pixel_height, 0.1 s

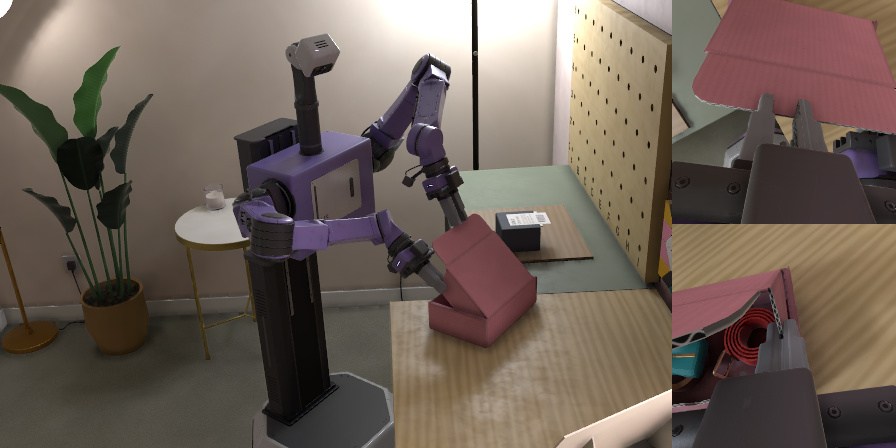R 176 939 1626, 64 55 -54, -65 1 -76, 2. L 234 823 1751, 34 90 -28, -64 0 -77, 20. Base. Camera 1063, -4 42 91, 100 8 0

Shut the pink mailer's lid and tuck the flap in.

R441285124500500500498 L458219237499500500501 B500500500
